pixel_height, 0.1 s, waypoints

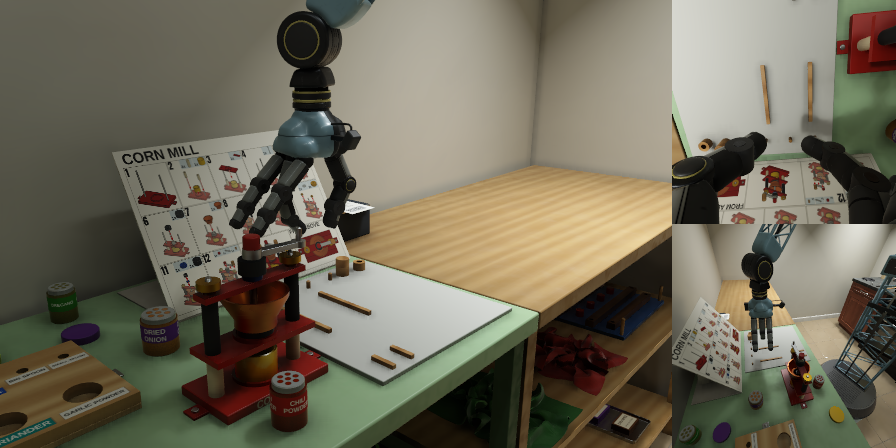R -37 268 952, 0 100 0, -79 0 -62, 38, tips 0 -31 175, 30 125 157, 0 29 178, -30 124 157. Camera 431, 0 28 96, 100 1 0

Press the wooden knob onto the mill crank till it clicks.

R330226123500454500501t500500500i500499500m500501500r500500500
